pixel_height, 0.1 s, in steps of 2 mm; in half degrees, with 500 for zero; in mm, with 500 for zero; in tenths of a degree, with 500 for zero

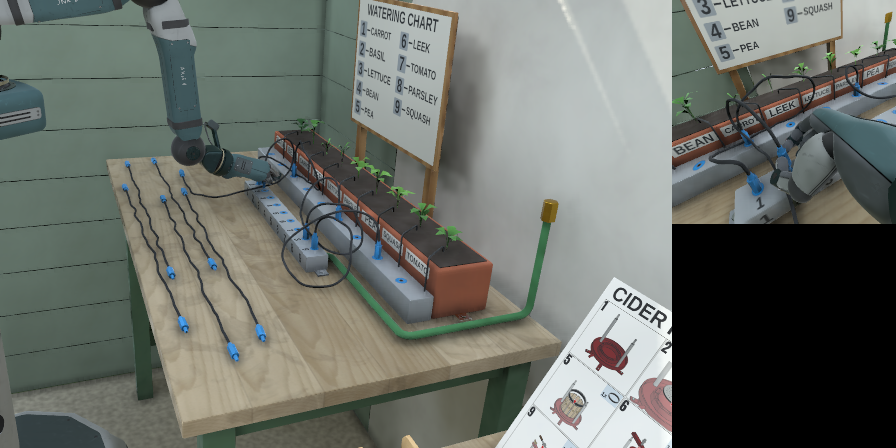R -143 539 1534, 25 57 78, 95 1 -31, 3, tips 16 34 106, 18 58 108, 7 45 62. Base. Camera 1427, 2 39 92, 100 -6 0

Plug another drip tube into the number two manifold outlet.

R265178442500500500497t500505497i502493496m500499501 B500500500
